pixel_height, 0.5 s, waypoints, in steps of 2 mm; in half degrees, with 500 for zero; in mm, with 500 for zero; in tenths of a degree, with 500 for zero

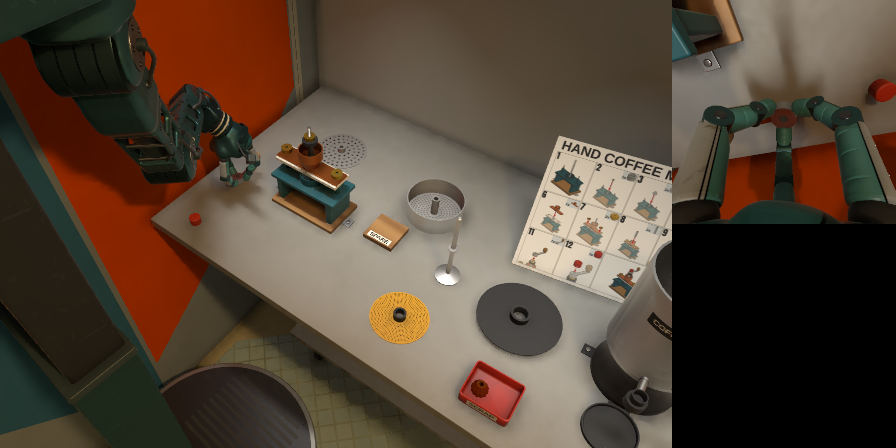R -263 958 1001, 0 100 0, -99 0 -15, 22, tips 0 -19 152, 16 9 152, -18 10 152. Base. Camera 1774, -2 75 66, 100 2 0

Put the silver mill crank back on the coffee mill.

R242143463500507500485t500520490i478487487m524486486 B500500500
